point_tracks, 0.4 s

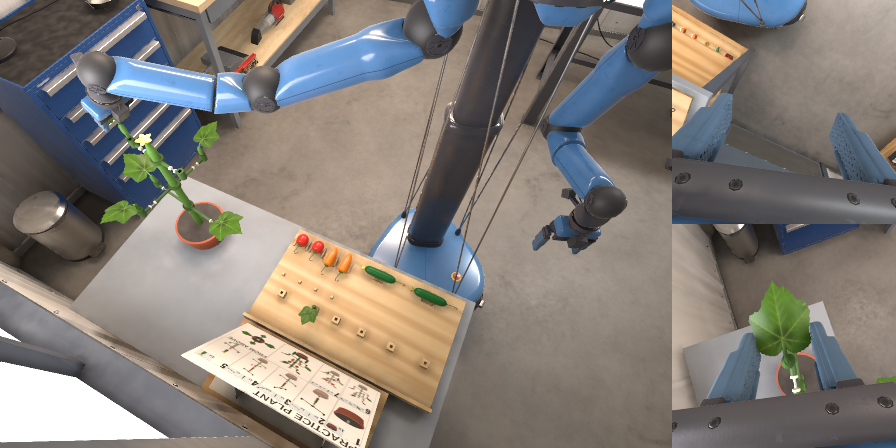R -556 -264 932, -41 15 90, 58 -72 38, 49. L 604 61 1025, 2 49 87, 99 9 -7, 94. Base. Camera 1158, -2 -49 -87
0: (105.7, 95.5, 0.824)
1: (101.1, 125.8, 0.919)
2: (123.4, 108.9, 0.945)
10: (578.8, 223.7, 0.921)
11: (576.4, 247.1, 1.021)
12: (533.4, 243.3, 1.029)
base: (0.000, 0.000, 0.000)

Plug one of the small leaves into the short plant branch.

0: (108.4, 99.7, 0.835)
1: (105.1, 128.1, 0.931)
2: (124.1, 113.6, 0.954)
10: (578.8, 223.8, 0.921)
11: (576.4, 247.2, 1.021)
12: (533.5, 243.4, 1.029)
